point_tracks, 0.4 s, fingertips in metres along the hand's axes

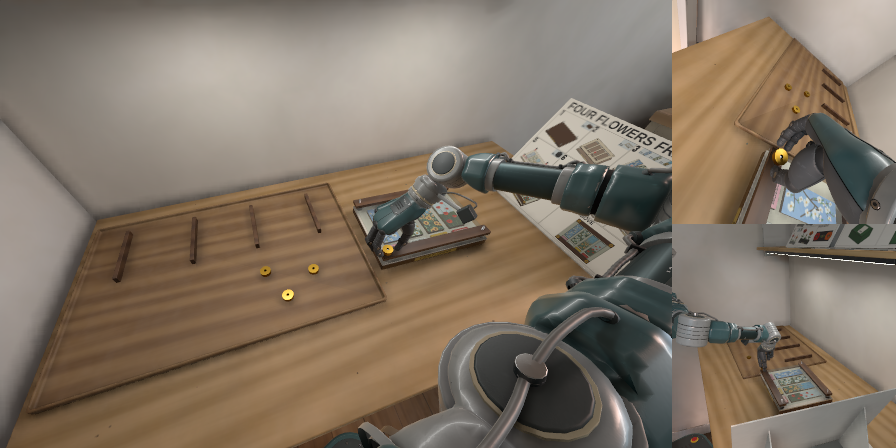R 124 57 624, 0 70 72, -97 18 -17, 31, tips 15 24 124, 24 70 125, 6 70 125, -10 41 66, -21 39 59. Base. Head -38 46. Camera 559, 0 -69 -72
0: (396.1, 209.6, 0.539)
1: (397.9, 245.1, 0.629)
2: (377.6, 249.2, 0.620)
3 thumb: (0.015, 0.024, 0.124)
4 index: (0.024, 0.070, 0.125)
5 middle: (0.006, 0.070, 0.125)
6 ring: (-0.010, 0.041, 0.066)
7 little: (-0.021, 0.039, 0.059)
base: (0.000, 0.000, 0.000)
head: (-0.662, 0.804)

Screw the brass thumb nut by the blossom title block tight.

0: (395.0, 210.5, 0.539)
1: (389.5, 240.0, 0.641)
2: (384.9, 255.9, 0.608)
3 thumb: (0.014, 0.024, 0.124)
4 index: (0.024, 0.069, 0.125)
6 ring: (-0.010, 0.041, 0.065)
7 little: (-0.021, 0.040, 0.059)
